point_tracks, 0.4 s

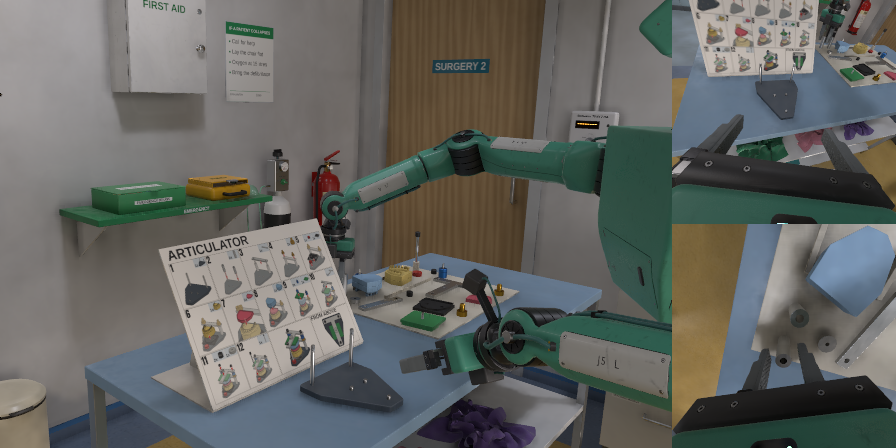R -12 155 1611, -3 98 21, 98 7 -18, 38. L 158 205 912, -43 32 84, 88 -7 47, 110. Base. Camera 540, 3 -98 -21
0: (332.1, 237.3, 1.587)
1: (320.0, 279.8, 1.616)
2: (341.1, 281.7, 1.606)
10: (490.1, 346.2, 0.811)
11: (471.7, 350.5, 0.943)
12: (403.6, 365.3, 0.881)
base: (0.000, 0.000, 0.000)

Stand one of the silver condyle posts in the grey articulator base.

0: (332.0, 237.4, 1.587)
1: (326.9, 280.5, 1.613)
2: (334.2, 281.1, 1.610)
10: (490.0, 346.3, 0.811)
11: (471.6, 350.5, 0.943)
12: (403.6, 365.4, 0.881)
